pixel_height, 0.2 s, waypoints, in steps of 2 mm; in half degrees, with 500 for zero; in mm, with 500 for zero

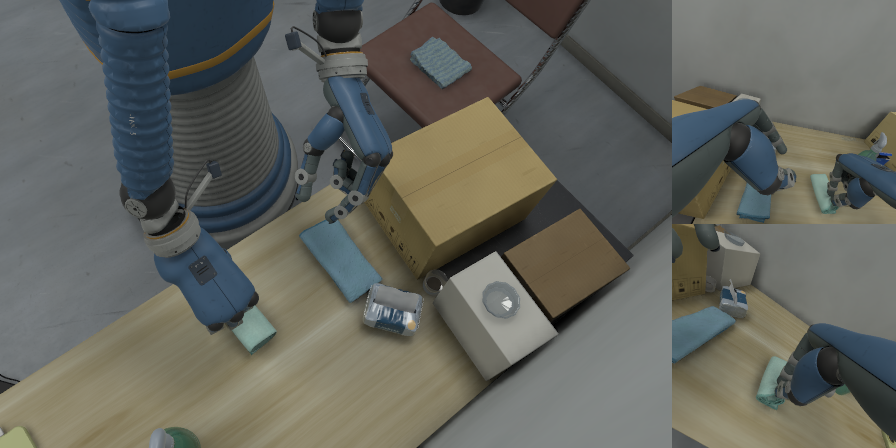R -122 1096 348, -1 100 1, 65 2 -76, 0, tips 27 62 199, 32 85 201, 11 72 101, -19 69 90. L 41 933 495, -43 71 -56, -79 0 61, 21, tips 27 -42 198, 28 -107 200, 11 -70 120, -18 -65 107. Camera 1915, 7 90 43, 100 -7 0

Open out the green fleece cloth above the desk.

R230304411t501521493i503478493m500500500r500500500 L320200491500500500501t500500500i499500500m500500500r500500500
